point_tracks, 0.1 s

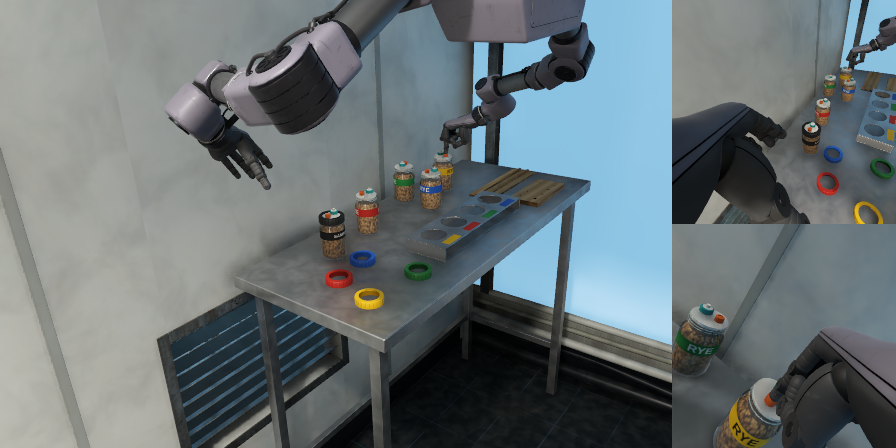R 360 -237 1898, -21 85 48, -83 -41 37, 0, tips 21 44 80, 21 50 125, 5 43 74, -11 40 66, -27 37 59. L -143 -99 1183, 55 74 39, 15 38 -91, 96, tips 15 12 123, 26 -105 124, 5 -106 125, -16 -106 122, -40 -102 103. Base. Camera 687, -7 -92 -39
0: (458.6, 114.2, 1.840)
1: (449.8, 150.5, 1.894)
2: (444.2, 148.2, 1.901)
3: (0.021, 0.044, 0.080)
4: (0.021, 0.050, 0.125)
5: (0.005, 0.043, 0.074)
6: (-0.011, 0.040, 0.066)
7: (-0.027, 0.037, 0.059)
10: (226.3, 126.0, 1.136)
11: (264.7, 183.1, 1.130)
12: (262.6, 165.5, 1.236)
13: (0.015, 0.012, 0.123)
14: (0.026, -0.105, 0.124)
15: (0.005, -0.106, 0.125)
16: (-0.016, -0.106, 0.122)
17: (-0.040, -0.102, 0.103)
base: (0.000, 0.000, 0.000)

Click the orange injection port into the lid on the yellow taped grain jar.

0: (460.0, 120.1, 1.840)
1: (451.8, 156.4, 1.893)
2: (446.2, 154.2, 1.900)
3: (0.021, 0.045, 0.080)
4: (0.020, 0.047, 0.124)
6: (-0.011, 0.039, 0.067)
10: (226.2, 126.1, 1.135)
11: (264.6, 183.2, 1.129)
12: (262.5, 165.7, 1.235)
